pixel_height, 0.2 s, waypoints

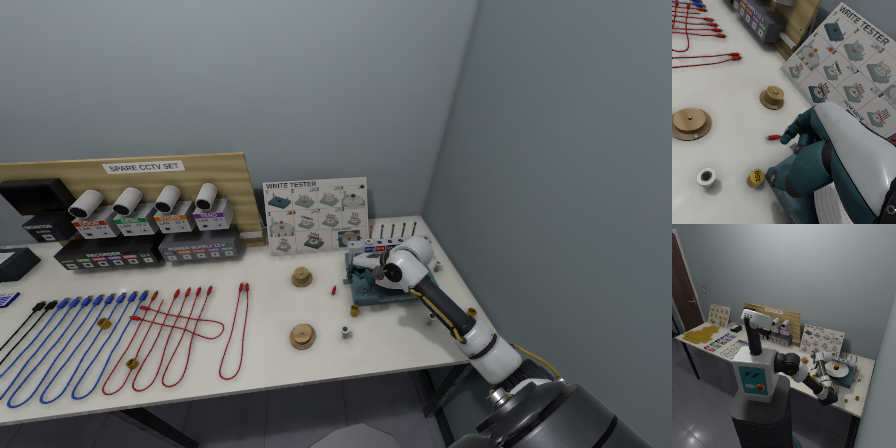R 62 592 454, -21 97 -10, -66 -7 74, 20, tips 15 22 124, 15 72 125, 6 43 74, -10 40 66, -21 40 59. Base. Camera 738, 0 62 78, 100 0 0

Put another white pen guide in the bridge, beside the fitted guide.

R349304126507486489501t500500500i500499500m500500500r500500499l500500500 B500500500
